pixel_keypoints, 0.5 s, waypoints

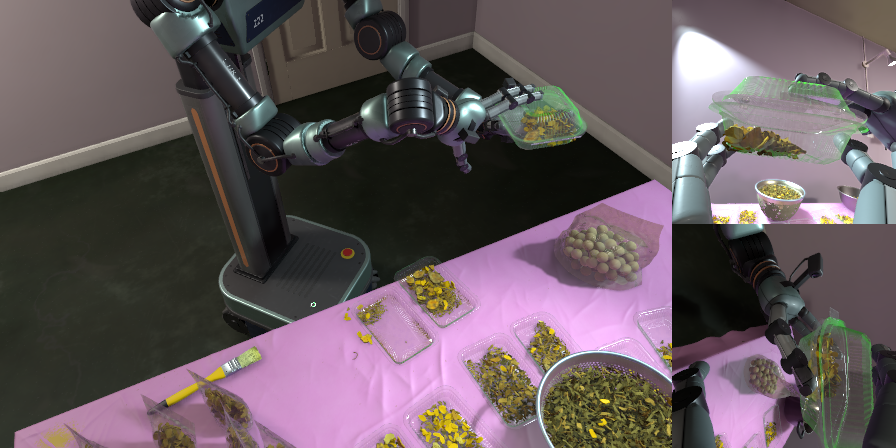R 296 -164 957, 78 7 63, 51 -65 -56, 126, tips 0 -88 138, 12 93 135, -12 95 133. L 355 -181 941, 9 22 -97, -99 9 -7, 105, tips 0 64 145, 12 -62 146, -12 -56 146. Camera 1613, -10 -70 -71

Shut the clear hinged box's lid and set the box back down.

R618360520632420518686335521t500500500i500486507m500479511 L670343496666349496726341495t500490501i500510501m500507501
